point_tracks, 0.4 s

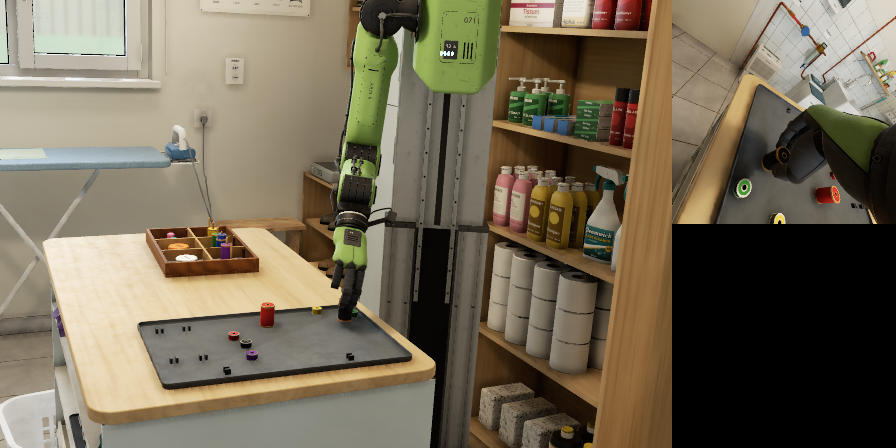R 19 148 1589, -22 96 19, 6 21 -98, 21, tips 15 28 124, 23 64 126, 6 64 125, -10 40 63. Base. Camera 574, 5 -97 -24
0: (358.9, 240.3, 1.565)
1: (344.1, 296.3, 1.609)
2: (345.7, 302.7, 1.569)
3: (0.015, 0.028, 0.124)
4: (0.023, 0.064, 0.126)
5: (0.006, 0.064, 0.125)
6: (-0.010, 0.040, 0.063)
base: (0.000, 0.000, 0.000)

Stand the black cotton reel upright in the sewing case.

0: (330.3, 213.0, 1.618)
1: (321.0, 269.4, 1.656)
2: (318.8, 272.5, 1.630)
3: (0.016, 0.038, 0.122)
4: (0.023, 0.058, 0.124)
5: (0.006, 0.059, 0.124)
6: (-0.010, 0.040, 0.059)
